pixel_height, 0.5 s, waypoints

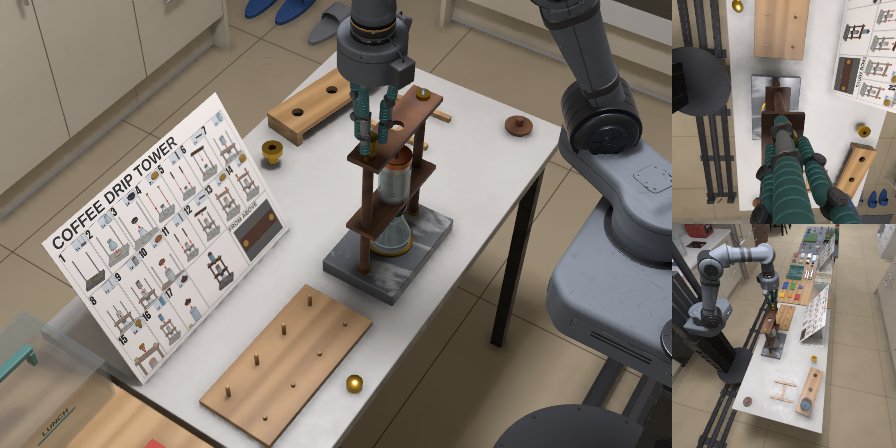R 52 1016 1089, 0 100 -1, -98 0 -21, 27. Base. Camera 1369, 0 74 67, 100 0 0

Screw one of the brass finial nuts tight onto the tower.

R368143338500500500494 B500500500
